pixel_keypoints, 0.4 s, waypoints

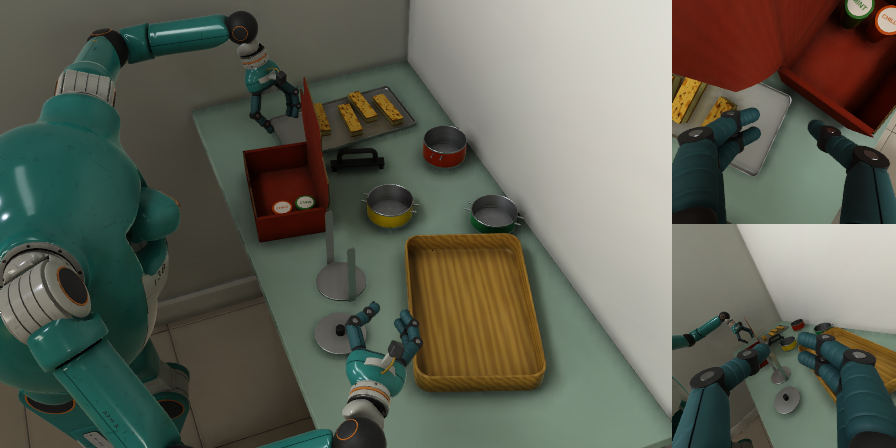R 80 144 1345, 21 -65 73, 92 39 9, 30, tips 0 -24 145, 12 23 147, -12 23 147. L -129 -244 2018, 33 79 52, -71 57 -42, 51, tips 0 35 145, 12 -34 146, -12 -33 146. Base. Camera 2151, -2 -70 -71

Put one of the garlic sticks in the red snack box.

R537727500535627500566647500t500500500i500500500m500500500 L467249548461323551491312542t500500500i500500500m500500500 B500500500
